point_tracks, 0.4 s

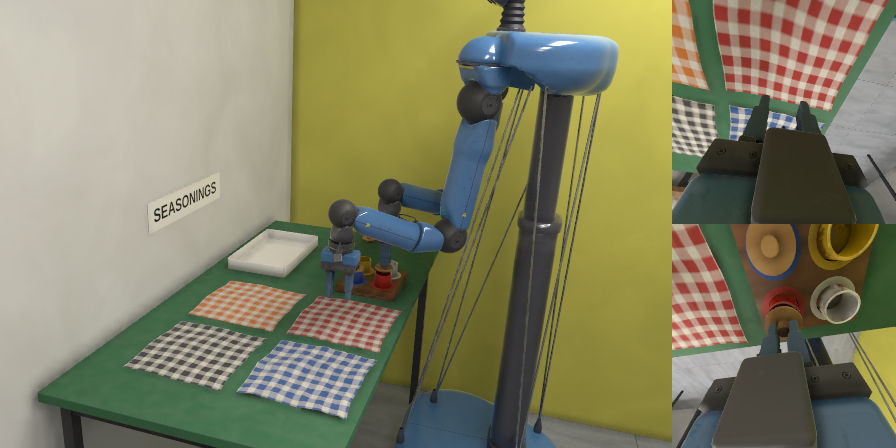R 153 113 1914, -4 95 31, 29 -29 91, 16. L 8 185 1644, -5 95 32, 95 13 -26, 40. Base. Camera 1614, 4 -95 -31
0: (387.0, 222.9, 1.876)
1: (383.1, 261.6, 1.898)
2: (385.6, 257.6, 1.931)
10: (340.0, 250.5, 1.607)
11: (348.7, 294.4, 1.636)
12: (327.1, 290.7, 1.652)
base: (0.000, 0.000, 0.000)

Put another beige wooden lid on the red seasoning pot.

0: (386.6, 226.7, 1.880)
1: (383.0, 264.9, 1.905)
2: (385.0, 261.6, 1.931)
10: (340.0, 250.4, 1.607)
11: (348.7, 294.3, 1.636)
12: (327.2, 290.6, 1.652)
